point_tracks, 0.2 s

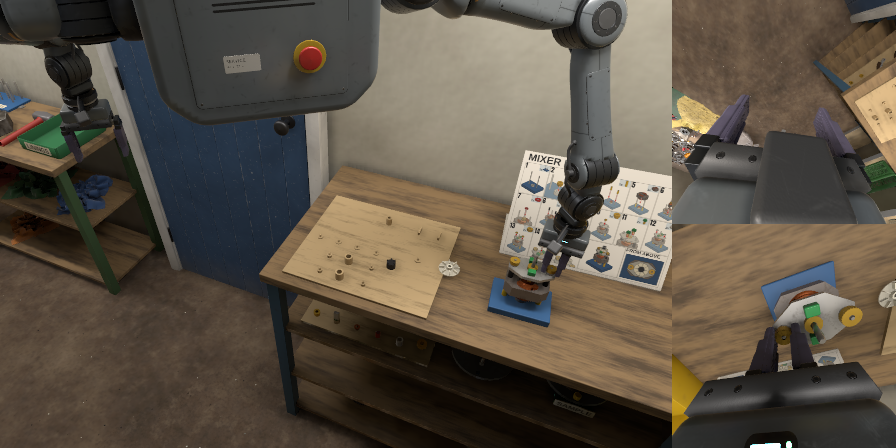R 519 105 1154, 1 76 66, -88 -31 37, 21. L -555 -170 1139, 1 75 66, 98 -15 16, 94. Base. Camera 995, -1 -75 -66
0: (566.4, 229.5, 1.076)
1: (560.1, 269.8, 1.147)
2: (542.1, 263.8, 1.162)
10: (82.9, 104.9, 1.061)
11: (126.1, 148.2, 1.148)
12: (75.6, 154.4, 1.130)
base: (0.000, 0.000, 0.000)

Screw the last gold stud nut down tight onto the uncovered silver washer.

0: (567.2, 230.2, 1.074)
1: (562.6, 273.6, 1.138)
2: (540.3, 261.5, 1.168)
10: (82.8, 104.9, 1.060)
11: (126.0, 148.1, 1.148)
12: (75.5, 154.4, 1.130)
